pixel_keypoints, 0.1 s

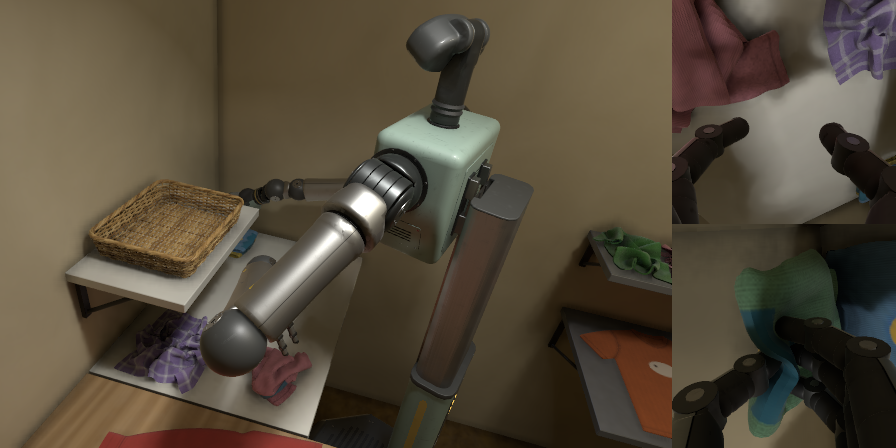R -391 -56 1654, -80 25 54, 44 86 26, 3, tips 0 -9 144, 23 4 144, 0 11 148, -23 2 145. L -202 262 1190, -36 60 71, -78 -61 12, 51, tips 0 35 145, 23 -102 129, 0 -33 147, -23 -102 129. Base. Camera 1833, 13 -84 -53

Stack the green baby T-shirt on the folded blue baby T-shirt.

R420468503396479502398483501t500511495i500499500m500487495r500496498 L435614500412632500434660500t500500500i500500500m500499500r500500500 B500500500
